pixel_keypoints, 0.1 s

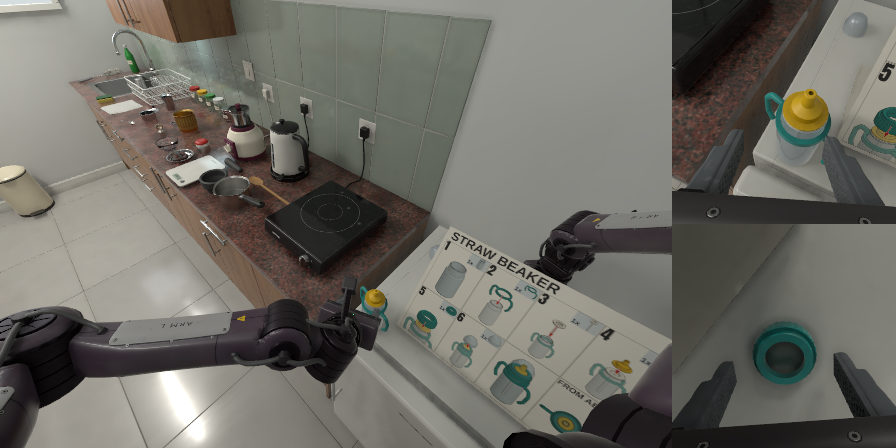R 500 214 723, 0 73 68, -5 -68 73, 80. L 52 187 604, 30 -1 96, 92 26 -28, 64. Base. Camera 699, 0 -73 -68

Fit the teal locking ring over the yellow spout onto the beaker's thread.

R704586522692650521672601519 L508654500 B500500500
